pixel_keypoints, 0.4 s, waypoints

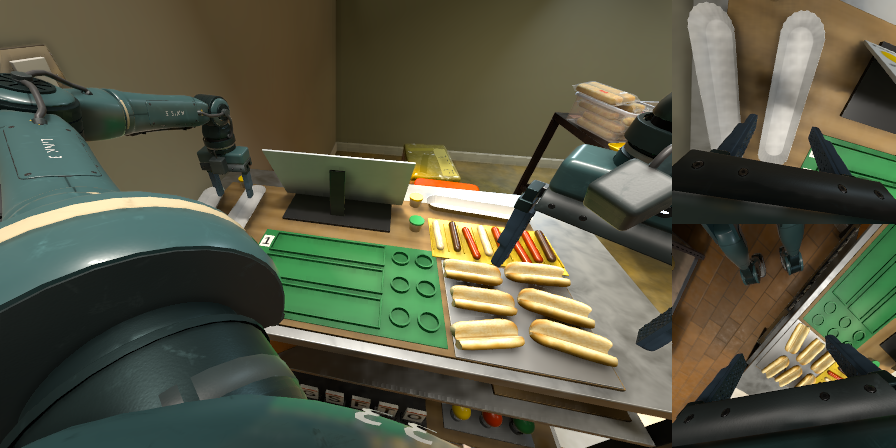R 221 61 248, 0 77 64, -67 -48 57, 110. L -271 -86 700, 0 77 64, 99 7 -8, 72. Base. Head 48 40. Camera 484, 0 -77 -64

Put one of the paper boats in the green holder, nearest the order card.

R834428499 L390409540418469537387466536 B500500500
